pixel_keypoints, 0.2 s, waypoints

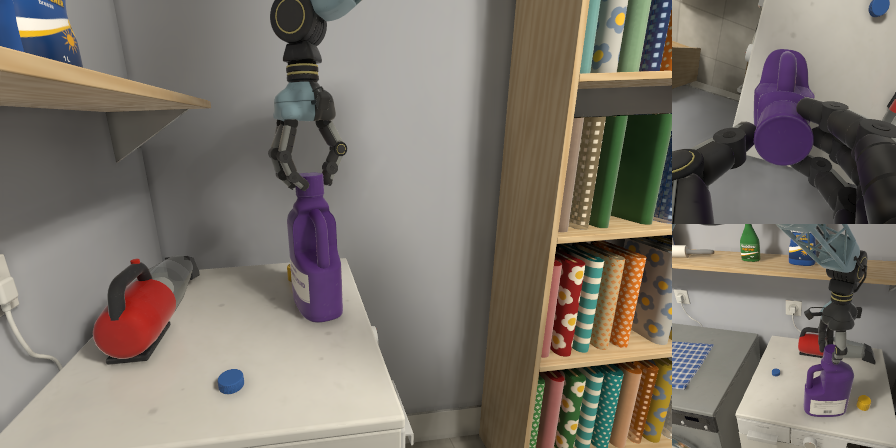R -55 -95 712, 4 96 27, -92 14 -36, 51, tips 0 -38 176, 30 21 178, 0 36 178, -30 17 177. Camera 387, -4 -96 -28

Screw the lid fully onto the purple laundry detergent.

R469338503486430483459432523t500527491i500483494m500485497r500490497
